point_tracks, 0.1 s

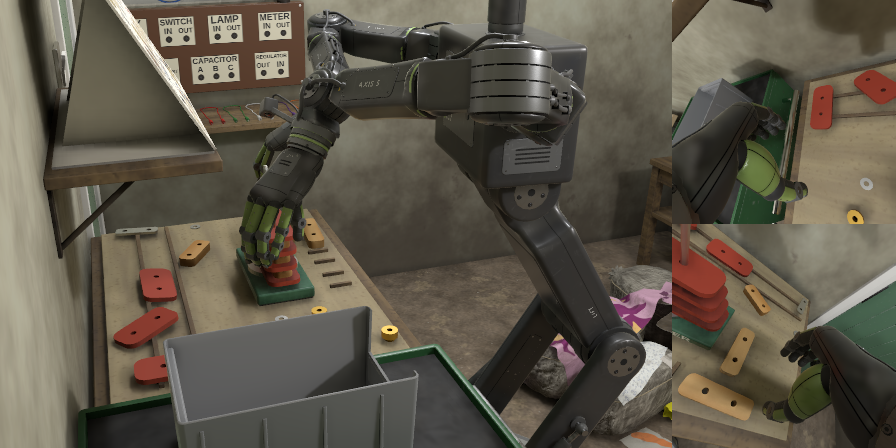R -99 -86 1494, 1 92 40, -98 8 -17, 66, tips 15 6 124, 21 87 126, 4 87 125, -13 87 122, -27 89 109. L -86 29 1061, 2 92 40, 63 -32 71, 78, tips 15 0 124, 21 -93 125, 4 -93 125, -12 -94 121, -27 -94 107. Base. Camera 630, -1 -92 -40
0: (283.5, 123.0, 1.446)
1: (306.8, 179.1, 1.502)
2: (264.6, 182.3, 1.487)
3: (0.015, 0.006, 0.124)
4: (0.021, 0.087, 0.126)
5: (0.004, 0.087, 0.125)
6: (-0.013, 0.087, 0.122)
7: (-0.027, 0.089, 0.109)
10: (270.9, 163.6, 1.013)
11: (297.9, 231.8, 1.096)
12: (250.8, 254.9, 1.026)
13: (0.015, 0.000, 0.124)
14: (0.021, -0.093, 0.125)
15: (0.004, -0.093, 0.125)
16: (-0.012, -0.094, 0.121)
17: (-0.027, -0.094, 0.107)
base: (0.000, 0.000, 0.000)

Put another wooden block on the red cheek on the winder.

0: (283.6, 122.9, 1.447)
1: (306.9, 179.0, 1.502)
2: (264.6, 182.2, 1.487)
6: (-0.013, 0.088, 0.122)
10: (271.1, 163.4, 1.013)
11: (298.1, 231.5, 1.096)
12: (250.8, 254.8, 1.026)
14: (0.020, -0.093, 0.125)
17: (-0.027, -0.095, 0.107)
base: (0.000, 0.000, -0.055)
